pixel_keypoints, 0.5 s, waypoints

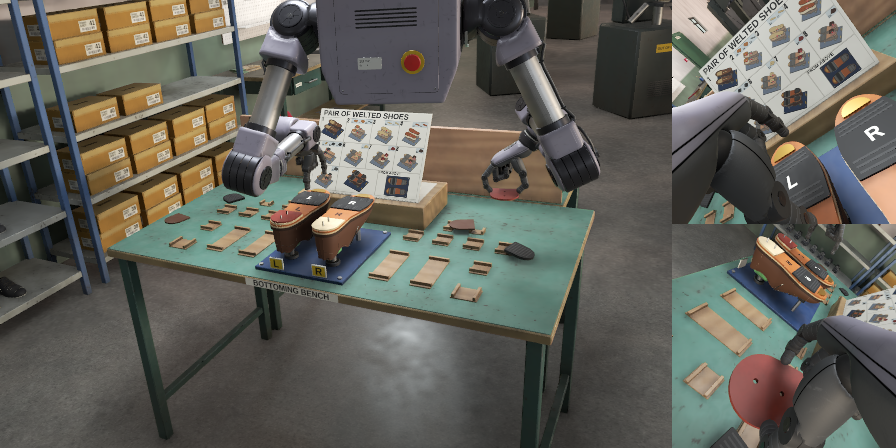R 460 -92 1736, 7 93 37, -93 -7 35, 41, tips 16 9 117, 24 85 117, 5 45 63, -12 43 55, -28 40 51. L -63 -137 1869, 10 84 54, -38 53 -76, 57, tips 15 3 124, 25 -95 125, 5 -43 74, -11 -40 66, -27 -38 60. Base. Camera 837, -7 -91 -40

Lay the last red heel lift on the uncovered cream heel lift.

R668385500675449501658447498t501512498i499487498m500500500r500499501l500500500 L473374500472438502482421498t500500500i500499500m500500500r500500500l500499500 B483603471
